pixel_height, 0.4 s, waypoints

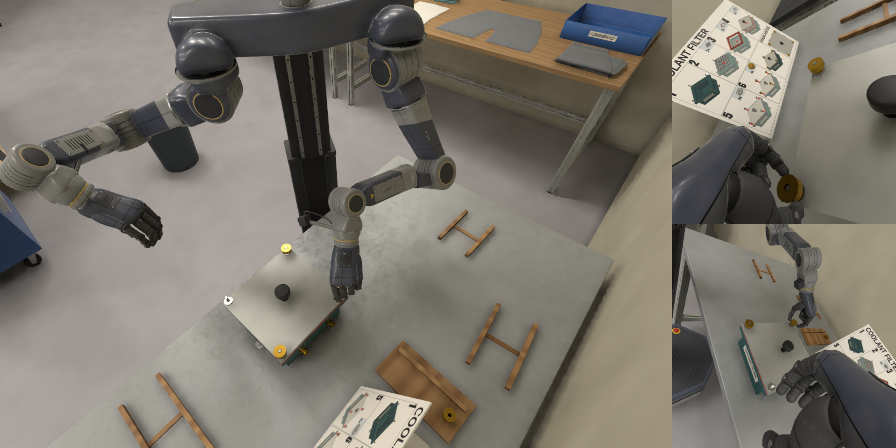R -469 595 498, -1 100 0, 100 1 -4, 40, tips 15 19 124, 21 74 126, 4 74 125, -13 75 122, -28 76 109. L -30 789 448, 0 100 0, 9 0 100, 18, tips 16 -24 124, 16 -69 125, 6 -44 69, -10 -42 62, -22 -40 56. Base. Camera 916, -4 76 65, 100 5 0

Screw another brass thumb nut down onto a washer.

R143232322500500500501t500500500i500499500m500500500r500500500l500500500 L340289127500500500482t498485497i502515498m500500500r500500500l501500499 B500500500
